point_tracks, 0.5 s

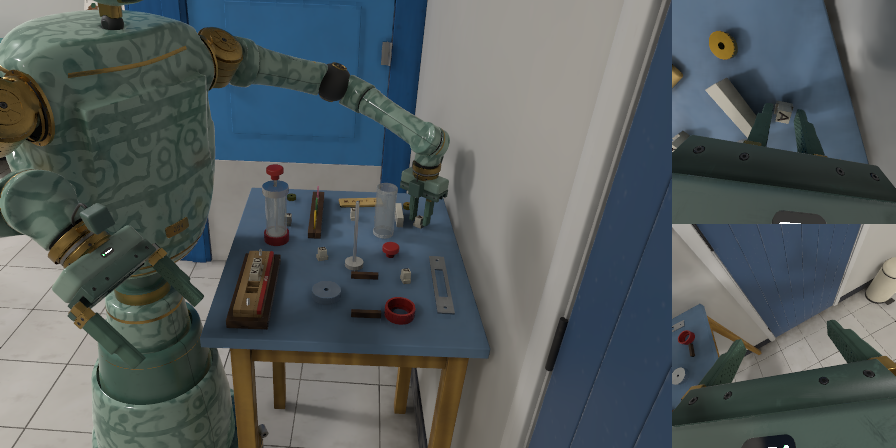R -208 121 668, 70 71 9, -36 46 -81, 110. L 214 -16 1402, -3 86 51, 74 37 -57, 30. Base. Camera 717, 3 -86 -51
0: (90.3, 253.7, 0.657)
1: (194.1, 292.6, 0.721)
2: (128.5, 358.5, 0.615)
10: (424.4, 174.1, 1.341)
11: (427.1, 220.3, 1.387)
12: (411.0, 213.3, 1.416)
base: (0.000, 0.000, 0.000)

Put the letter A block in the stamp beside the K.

0: (90.2, 253.7, 0.657)
1: (194.0, 292.6, 0.721)
2: (128.4, 358.5, 0.615)
10: (424.6, 174.3, 1.340)
11: (422.4, 218.4, 1.396)
12: (415.9, 215.5, 1.407)
